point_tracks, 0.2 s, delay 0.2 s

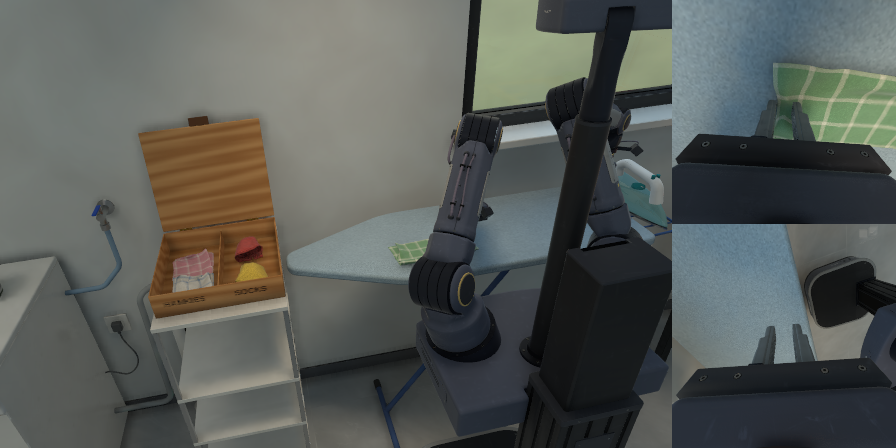R 718 -84 1365, -2 86 52, -5 51 -86, 22. L 399 48 1478, 5 85 53, -96 19 -21, 20. Base. Camera 1745, -7 -84 -53
0: (598.9, 154.6, 1.303)
1: (583.3, 190.4, 1.383)
2: (589.1, 197.1, 1.347)
10: (467.7, 205.1, 1.414)
11: (458.0, 239.9, 1.474)
12: (469.8, 237.4, 1.482)
base: (0.000, 0.000, 0.000)

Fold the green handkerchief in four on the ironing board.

0: (598.9, 154.6, 1.303)
1: (583.3, 190.3, 1.383)
2: (589.1, 197.1, 1.347)
10: (465.9, 207.1, 1.416)
11: (457.7, 241.7, 1.476)
12: (466.7, 239.8, 1.482)
